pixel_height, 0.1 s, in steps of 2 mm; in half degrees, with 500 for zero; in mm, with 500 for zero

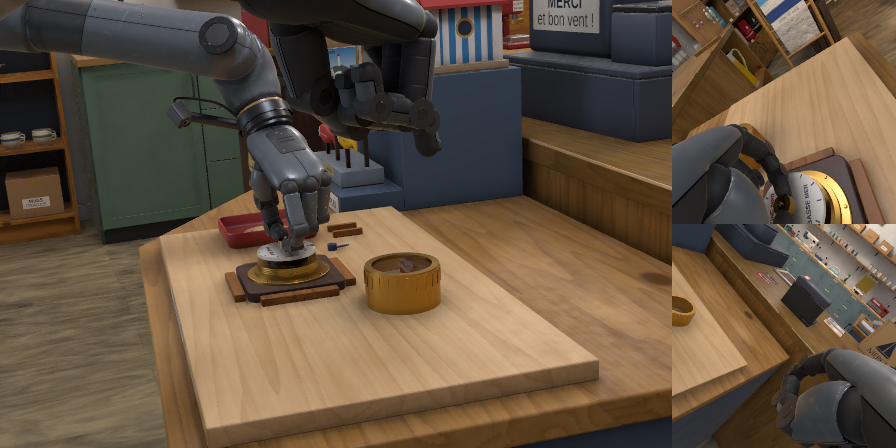R 7 110 522, 7 100 5, 81 -9 58, 0, tips 35 77 95, 30 110 120, 6 40 65, -13 38 60. L -72 294 995, 0 100 1, -57 -1 82, 4, tips 17 -31 107, 25 -58 109, 6 -45 63, -14 -43 56. Camera 1195, -2 26 96, 100 7 0

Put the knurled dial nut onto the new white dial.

R361169542500500500500t500500500i500500500m500500500r500499501 L289247450498552501496t501493497i499508495m500500500r500500500
